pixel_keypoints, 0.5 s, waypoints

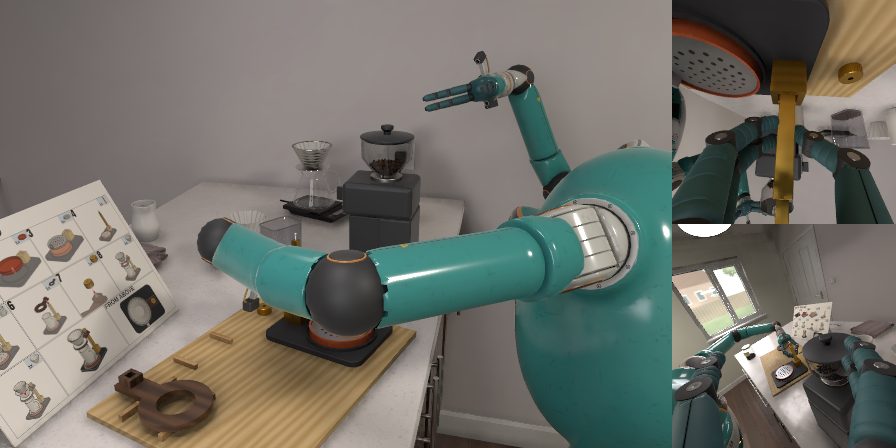R 258 -278 1263, -77 29 -57, -59 2 81, 126, tips 0 -75 146, 12 74 147, -12 74 147. L -73 103 1068, 42 32 85, -85 -17 49, 12, tips 0 17 145, 12 -12 146, -12 -12 146. Base. Camera 579, -1 -94 -35

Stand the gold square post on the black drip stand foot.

R651296500 L426557501452579502468586499t500503500i500497500m500497500
